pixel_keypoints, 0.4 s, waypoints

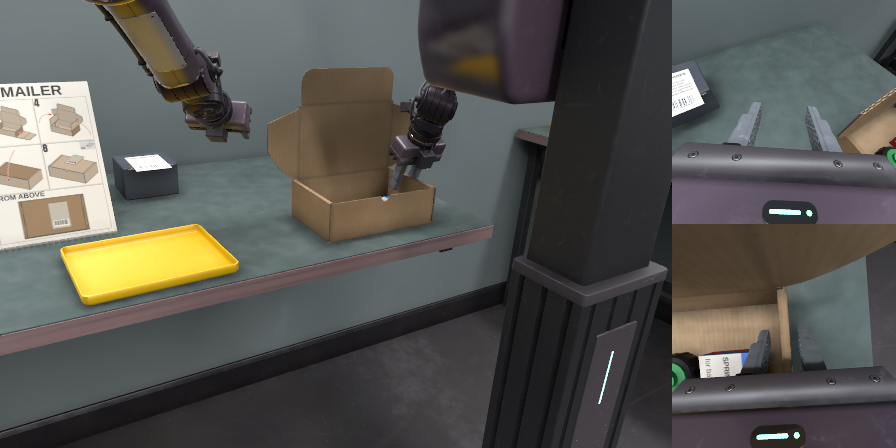R 148 -93 1284, -25 69 68, 86 -15 48, 31. L -209 -184 1140, 5 14 99, 100 7 -6, 51. Base. Camera 447, 4 -93 -37

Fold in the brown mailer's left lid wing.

R584374501556439501574435501 L380332503413364503378360503 B500500500
